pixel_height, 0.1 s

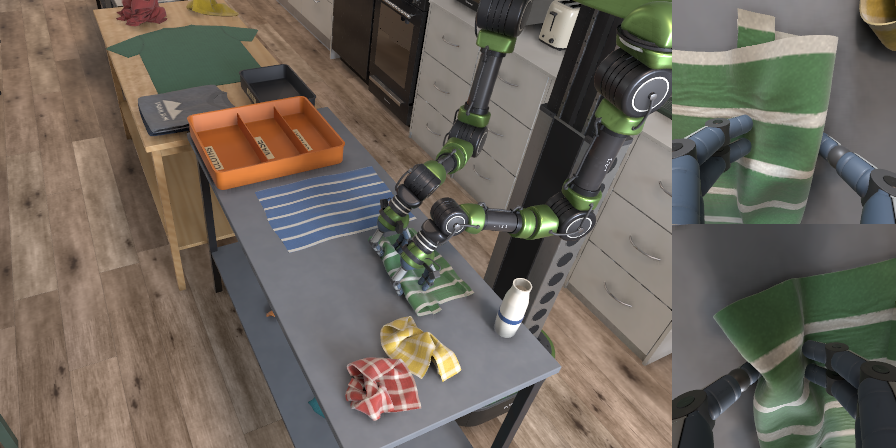R 207 1063 1123, 1 100 0, 93 0 37, 32, tips 0 -24 144, 12 24 146, -12 25 146. L 257 1064 984, 1 100 0, -92 1 -40, 53, tips 0 34 145, 12 -36 146, -12 -37 147. Base. Camera 1083, 4 65 76, 100 -5 0

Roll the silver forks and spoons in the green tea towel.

R388249020500500500499t500500500i500500499m500500499 L410286020500500500485t500492499i500507499m500508499 B500500500
